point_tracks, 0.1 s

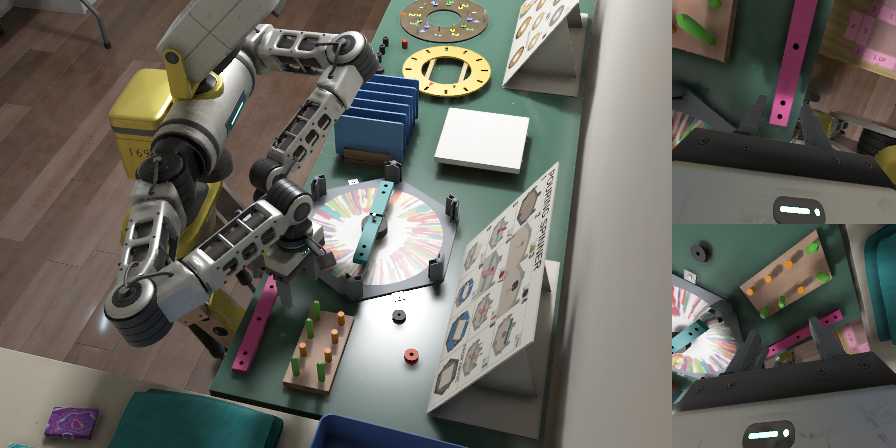R -65 113 1419, 5 71 70, -56 60 -57, 68. L -131 98 1584, -3 90 43, -97 -13 20, 47. Base. Camera 1227, -5 -71 -70
0: (292.8, 239.3, 1.335)
1: (312.7, 270.2, 1.444)
2: (283.9, 301.9, 1.394)
10: (269.1, 217.9, 1.532)
11: (253.6, 269.6, 1.591)
12: (285.5, 274.2, 1.578)
base: (0.000, 0.000, 0.000)

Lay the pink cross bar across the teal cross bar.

0: (292.9, 239.2, 1.335)
1: (312.7, 270.1, 1.444)
2: (284.0, 301.8, 1.394)
10: (268.6, 221.0, 1.534)
11: (253.0, 272.6, 1.592)
12: (284.8, 277.4, 1.579)
